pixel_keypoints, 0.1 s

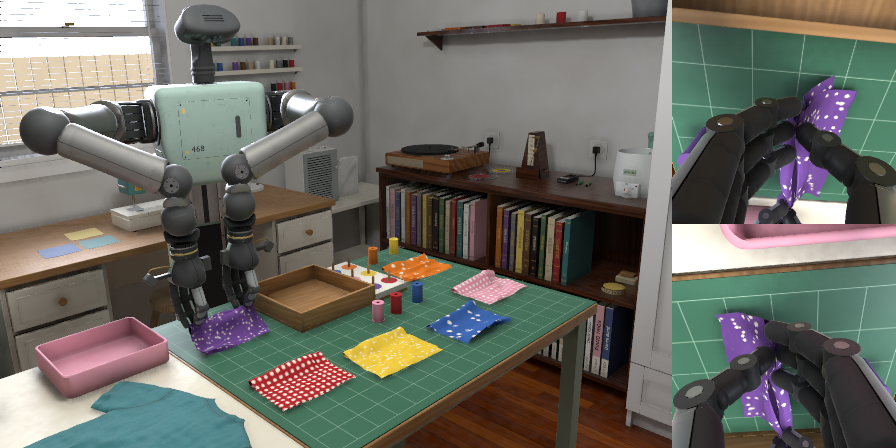R -319 210 1363, 6 95 29, -67 -18 72, 0, tips 0 -17 143, 23 -5 144, 0 1 147, -23 -5 144. L -223 181 1450, 0 97 24, 68 18 -71, 0, tips 0 19 143, 23 4 144, 0 1 146, -23 5 144. Base. Camera 624, -4 -96 -27

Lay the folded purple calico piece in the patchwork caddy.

R351562496t500505498i500500500m500494497r500500499 L406537497411611495404607499t500497499i500500500m500504499r500500500 B500500500
